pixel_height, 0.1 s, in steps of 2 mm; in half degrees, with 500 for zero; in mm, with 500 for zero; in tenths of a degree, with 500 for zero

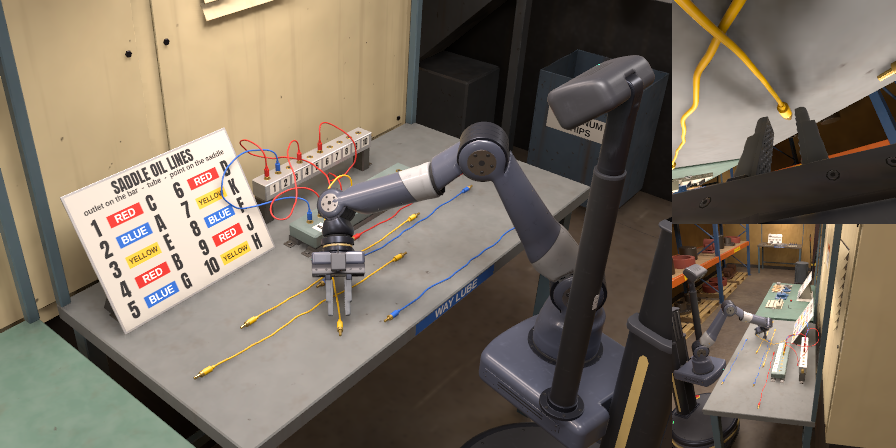R 4 1046 1295, 2 70 -71, 100 0 2, 24. Base. Camera 1937, 0 54 84, 100 0 0

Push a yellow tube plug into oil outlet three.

R339317440500500500500 B500500500
